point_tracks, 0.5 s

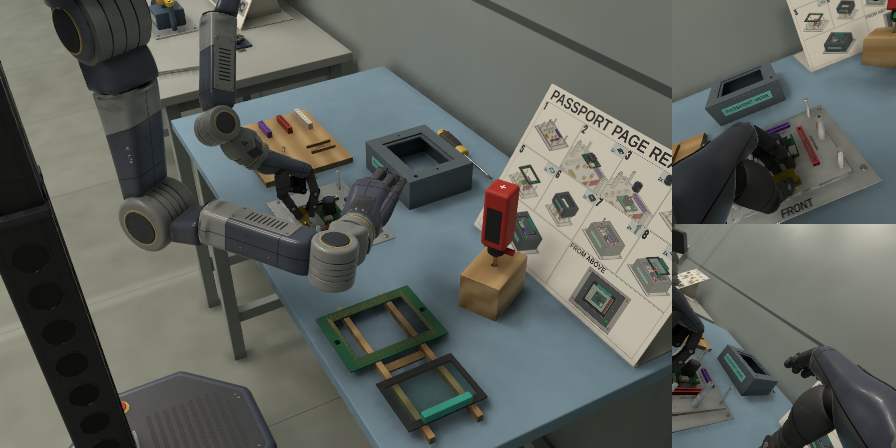R 62 -18 1201, 27 21 94, 21 -96 16, 96, tips 15 -12 123, 21 106 124, 4 106 125, -13 107 122, -28 104 102. L -63 -24 1401, 23 92 33, -88 34 -33, 6, tips 12 -36 123, 24 -58 125, 2 -57 125, -10 -43 56, -22 -42 51. Base. Camera 845, -6 -81 -59
0: (354.8, 194.7, 1.088)
1: (364.9, 246.1, 1.192)
2: (379.2, 179.4, 1.210)
3: (0.015, -0.012, 0.123)
4: (0.021, 0.106, 0.124)
5: (0.004, 0.106, 0.125)
6: (-0.013, 0.107, 0.122)
7: (-0.028, 0.104, 0.102)
10: (287.2, 152.4, 1.361)
11: (296.7, 213.0, 1.396)
12: (308.6, 208.5, 1.405)
13: (0.012, -0.036, 0.123)
14: (0.024, -0.058, 0.125)
15: (0.002, -0.057, 0.125)
16: (-0.010, -0.043, 0.056)
17: (-0.022, -0.042, 0.051)
base: (0.000, 0.000, 0.000)

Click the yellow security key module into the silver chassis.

0: (354.3, 194.2, 1.088)
1: (364.6, 245.8, 1.192)
2: (378.9, 179.0, 1.210)
10: (287.2, 157.0, 1.370)
11: (298.2, 216.7, 1.405)
12: (307.5, 213.3, 1.411)
13: (0.017, -0.068, 0.108)
14: (0.021, -0.044, 0.120)
15: (0.005, -0.041, 0.117)
17: (-0.021, -0.041, 0.052)
